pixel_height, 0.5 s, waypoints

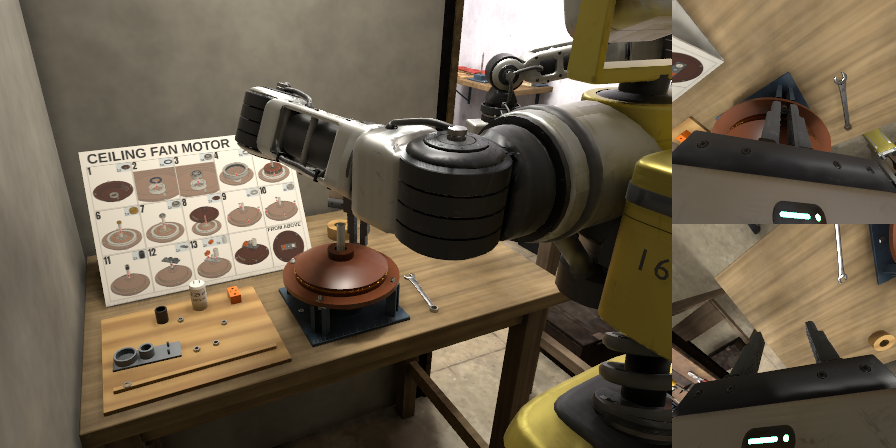R 301 344 925, 0 100 0, -99 0 -10, 58. L 40 451 883, 0 100 0, 93 0 -36, 11. Base. Camera 542, 0 42 91, 100 1 0

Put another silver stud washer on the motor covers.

R490180198500500500500 L357242086500500500510 B500500500
